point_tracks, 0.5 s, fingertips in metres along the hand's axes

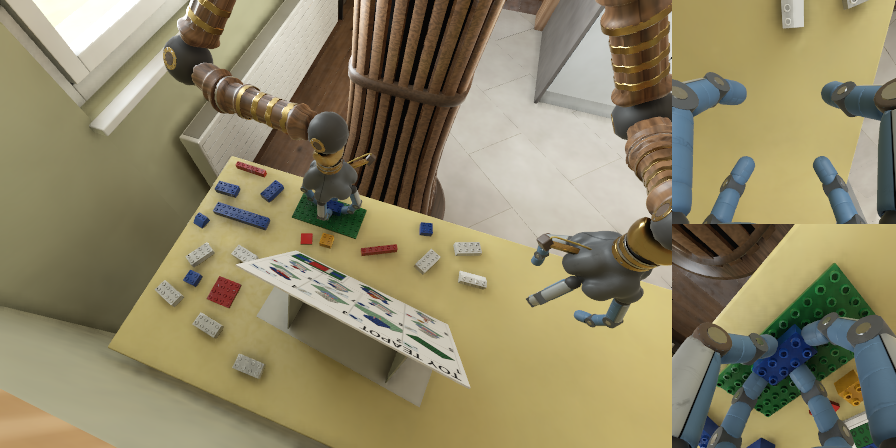R -13 -53 888, 1 46 89, -35 83 -43, 25, tips 0 -22 176, 38 0 177, 0 22 176, -38 0 177. L 464 129 660, 1 45 89, -42 -81 42, 106, tips 0 63 179, 63 0 179, 0 -63 179, -63 0 179. Base. Camera 1493, 0 -46 -89
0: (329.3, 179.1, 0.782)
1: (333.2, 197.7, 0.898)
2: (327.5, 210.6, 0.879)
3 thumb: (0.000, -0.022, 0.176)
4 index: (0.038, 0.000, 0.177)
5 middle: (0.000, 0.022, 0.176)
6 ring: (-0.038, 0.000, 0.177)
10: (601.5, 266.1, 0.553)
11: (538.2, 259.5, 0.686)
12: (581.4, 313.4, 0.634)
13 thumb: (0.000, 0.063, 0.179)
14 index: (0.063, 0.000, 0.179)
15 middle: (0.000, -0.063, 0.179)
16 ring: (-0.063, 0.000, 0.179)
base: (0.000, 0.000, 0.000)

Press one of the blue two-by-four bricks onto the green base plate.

0: (329.4, 182.6, 0.793)
1: (332.4, 202.2, 0.907)
2: (328.6, 210.9, 0.894)
3 thumb: (0.000, 0.001, 0.161)
4 index: (-0.005, 0.000, 0.153)
5 middle: (0.000, -0.012, 0.151)
6 ring: (0.005, 0.000, 0.153)
10: (601.3, 266.3, 0.553)
11: (538.0, 259.5, 0.687)
12: (581.3, 313.5, 0.634)
